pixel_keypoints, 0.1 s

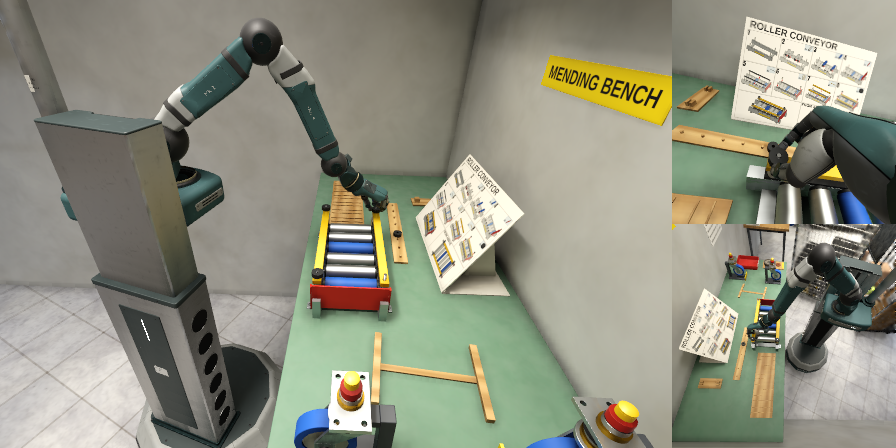R 135 -54 1127, 14 54 83, 94 18 -28, 11, tips 10 29 123, 15 64 125, 6 45 63. Base. Camera 654, 2 -86 -52

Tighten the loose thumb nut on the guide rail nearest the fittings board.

R538441499537474497543476500t508515495i502486495m500500500 B500500500
